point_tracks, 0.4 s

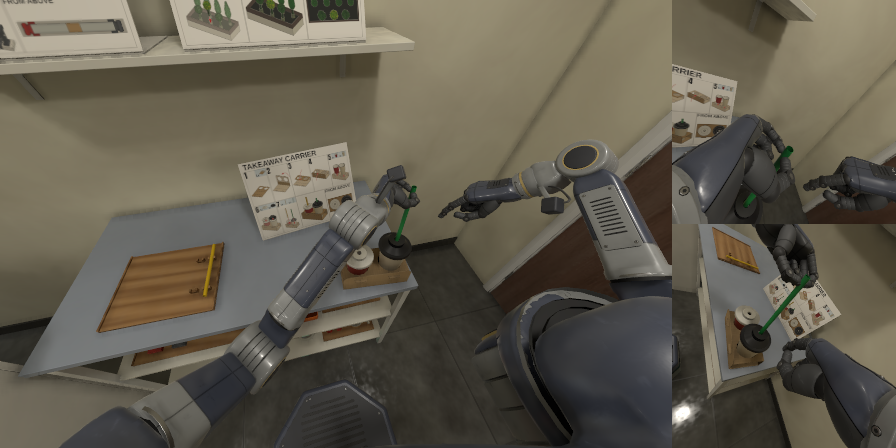R 344 -7 588, 0 66 75, -85 -40 36, 0, tips 33 78 95, 29 110 122, 6 40 64, -10 37 59, -22 37 55. L 191 -74 550, 88 10 47, 24 75 -61, 1, tips 18 -35 106, 18 -58 107, 6 -44 66, -10 -42 58, -21 -40 53. Base. Camera 720, 0 -66 -75
0: (489.7, 183.9, 0.498)
1: (470.2, 221.7, 0.584)
2: (462.2, 218.7, 0.592)
3: (0.033, 0.078, 0.095)
4: (0.029, 0.110, 0.122)
5: (0.006, 0.040, 0.064)
6: (-0.010, 0.037, 0.059)
7: (-0.022, 0.037, 0.055)
10: (373.9, 184.3, 0.494)
11: (414.9, 195.8, 0.544)
12: (411.0, 190.1, 0.557)
13: (0.018, -0.035, 0.106)
14: (0.018, -0.058, 0.107)
15: (0.006, -0.044, 0.066)
16: (-0.010, -0.042, 0.058)
17: (-0.021, -0.040, 0.053)
base: (0.000, 0.000, 0.000)

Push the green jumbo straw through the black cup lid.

0: (489.7, 183.9, 0.498)
1: (470.3, 221.7, 0.585)
2: (462.2, 218.7, 0.592)
4: (0.029, 0.109, 0.121)
6: (-0.010, 0.038, 0.059)
10: (369.8, 208.8, 0.551)
11: (407.2, 217.1, 0.601)
12: (403.9, 211.7, 0.613)
13: (0.018, -0.039, 0.105)
14: (0.019, -0.054, 0.105)
15: (0.006, -0.044, 0.065)
17: (-0.021, -0.041, 0.053)
